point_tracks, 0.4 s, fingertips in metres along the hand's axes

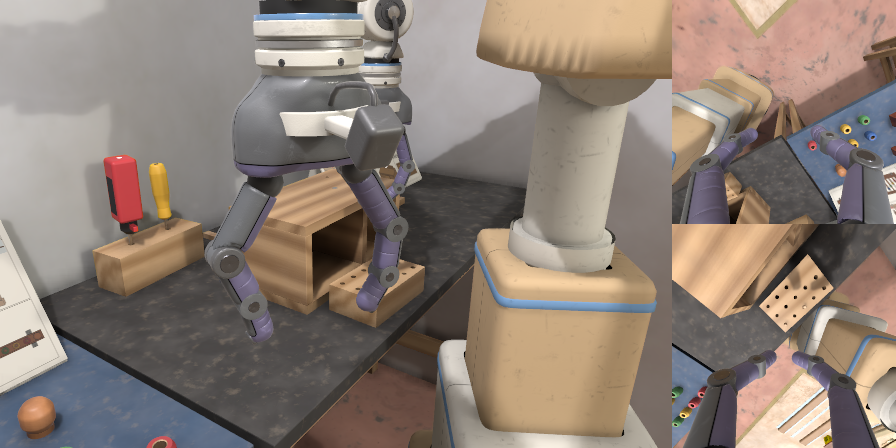R 55 -43 734, 0 94 35, 99 -4 10, 17, tips 0 -17 146, 0 17 147. L -13 53 343, 1 94 35, -89 17 -42, 62, tips 0 39 146, 0 -39 146. Base. Camera 430, 0 -93 -36
0: (376.4, 106.1, 0.692)
1: (361.0, 193.1, 0.732)
2: (387.0, 192.2, 0.736)
3 thumb: (0.000, -0.017, 0.146)
4 index: (0.000, 0.017, 0.147)
10: (310.6, 120.0, 0.301)
11: (256.0, 319.2, 0.325)
12: (368.9, 290.1, 0.360)
13 thumb: (0.000, 0.039, 0.146)
14 index: (0.000, -0.039, 0.146)
base: (0.000, 0.000, 0.000)

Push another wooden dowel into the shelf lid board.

0: (376.2, 154.0, 0.718)
1: (361.1, 235.4, 0.759)
2: (386.5, 234.3, 0.763)
4 index: (0.000, 0.018, 0.147)
10: (310.6, 120.2, 0.301)
11: (255.8, 319.5, 0.325)
12: (369.1, 290.2, 0.360)
13 thumb: (0.000, 0.040, 0.146)
14 index: (0.000, -0.039, 0.147)
